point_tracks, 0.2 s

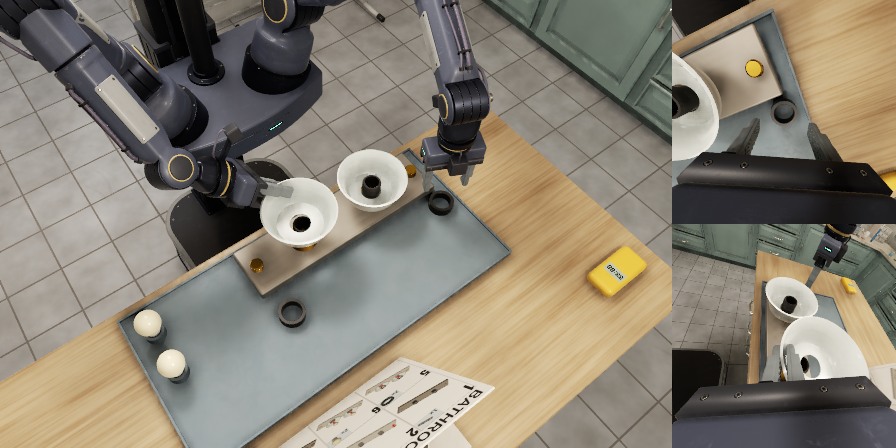R -98 -64 1035, 76 11 64, 53 46 -71, 7. L 222 -86 1114, 3 53 85, 99 -15 6, 68. Base. Camera 1006, 1 -51 -86
0: (226.5, 178.4, 0.958)
1: (279.6, 185.8, 1.044)
2: (286.4, 191.8, 1.025)
10: (453.7, 141.7, 1.012)
11: (465.8, 177.3, 1.117)
12: (423.2, 183.7, 1.112)
base: (0.000, 0.000, 0.000)

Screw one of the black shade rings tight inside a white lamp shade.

0: (229.2, 177.0, 0.969)
1: (282.1, 184.4, 1.054)
2: (287.2, 188.8, 1.040)
10: (456.1, 148.2, 1.022)
11: (464.5, 180.8, 1.131)
12: (423.9, 189.6, 1.119)
